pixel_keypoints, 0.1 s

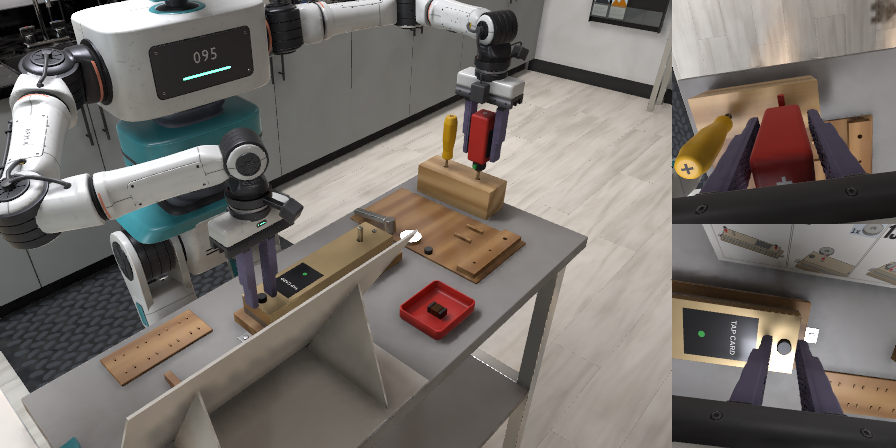R -125 116 952, 2 83 56, -71 40 -58, 28. L 312 -157 1228, 3 83 56, 71 38 -60, 56. Base. Camera 696, -2 -83 -55

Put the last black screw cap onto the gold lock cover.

R417512498 L650308499
